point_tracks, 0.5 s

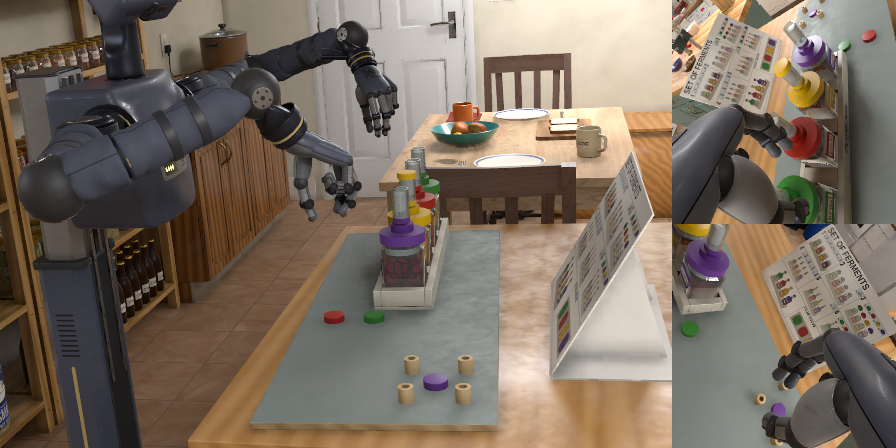R -15 -23 1474, 8 96 28, 88 -20 43, 32, tips 15 23 125, 24 71 126, 7 71 126, -10 40 66, -21 40 59. L 86 -210 2092, 15 95 26, -34 -20 92, 50, tips 15 -14 124, 23 -79 126, 7 -79 125, -10 -41 66, -21 -40 59. Base. Camera 669, -8 -96 -28
0: (318.9, 131.6, 1.441)
1: (310.3, 211.2, 1.463)
2: (340.3, 204.8, 1.485)
3: (0.015, 0.023, 0.125)
4: (0.024, 0.071, 0.126)
5: (0.007, 0.071, 0.126)
6: (-0.010, 0.040, 0.066)
7: (-0.021, 0.040, 0.059)
10: (366.8, 73.1, 2.061)
11: (368.5, 125.7, 2.125)
12: (380.5, 129.3, 2.060)
13: (0.015, -0.014, 0.124)
14: (0.023, -0.079, 0.126)
15: (0.007, -0.079, 0.125)
16: (-0.010, -0.041, 0.066)
17: (-0.021, -0.040, 0.059)
base: (0.000, 0.000, 0.000)

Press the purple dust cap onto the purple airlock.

0: (318.1, 131.4, 1.440)
1: (309.5, 211.0, 1.462)
2: (339.6, 204.6, 1.485)
10: (366.3, 72.9, 2.061)
11: (368.0, 125.6, 2.124)
12: (380.0, 129.1, 2.060)
base: (0.000, 0.000, 0.220)
